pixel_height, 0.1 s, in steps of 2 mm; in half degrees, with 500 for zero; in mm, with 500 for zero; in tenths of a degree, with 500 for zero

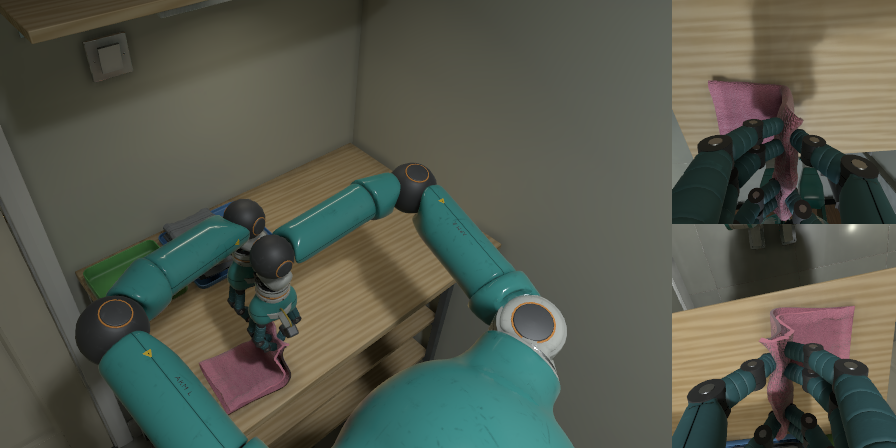R -81 887 642, -2 100 4, -84 0 -55, 4, tips 0 -14 146, 12 7 146, -12 7 147. L -123 887 709, 3 100 -5, 84 0 55, 3, tips 0 13 146, 12 -8 146, -12 -7 147. Base. Camera 1820, 3 67 74, 100 -4 0

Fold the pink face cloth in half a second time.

R273338466501500499496t500512495i500492496m500489495 L255310466501500499497t500486494i500510496m500511495 B500500500
